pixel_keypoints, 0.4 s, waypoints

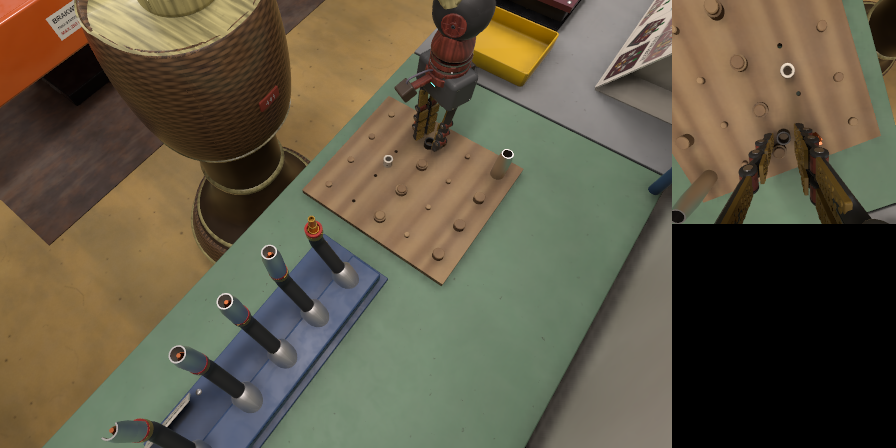R 184 -172 829, 4 44 90, -52 -76 39, 29. Camera 711, -5 -44 -90

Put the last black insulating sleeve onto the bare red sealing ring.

R604306512600383510585357510
